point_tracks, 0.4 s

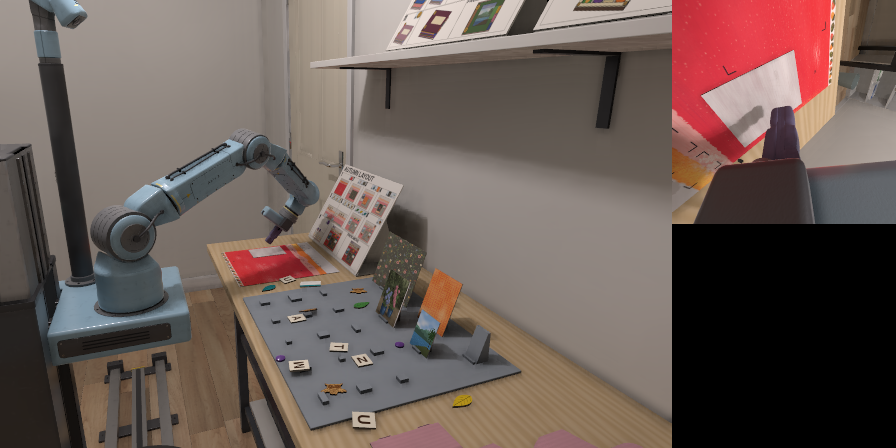R -224 52 1601, -61 79 -3, -70 -56 -45, 0. Base. Camera 541, 0 -96 -28
0: (290.4, 210.4, 1.605)
1: (270.7, 240.2, 1.606)
2: (266.2, 237.0, 1.597)
base: (0.000, 0.000, 0.000)

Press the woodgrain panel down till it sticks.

0: (288.4, 216.4, 1.606)
1: (268.8, 246.2, 1.607)
2: (264.2, 243.0, 1.598)
